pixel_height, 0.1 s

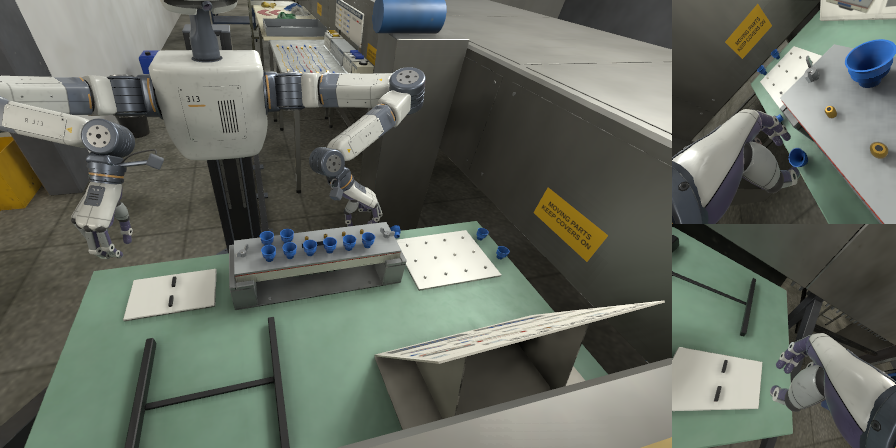R -437 524 510, 0 100 1, -15 1 -99, 26, tips 15 27 125, 24 67 125, 6 68 125, -10 40 66, -21 39 60. L 104 622 725, 0 100 0, -100 0 -7, 43, tips 15 -18 124, 24 -75 126, 6 -76 126, -10 -41 66, -21 -39 60. Base. Camera 690, 3 65 76, 100 -5 0

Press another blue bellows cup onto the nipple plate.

R119244166500500500501t500499499i500500500m499500500r500501500l500500500 L360223068500500500501t500501501i500500500m500500500l500500500 B500500500
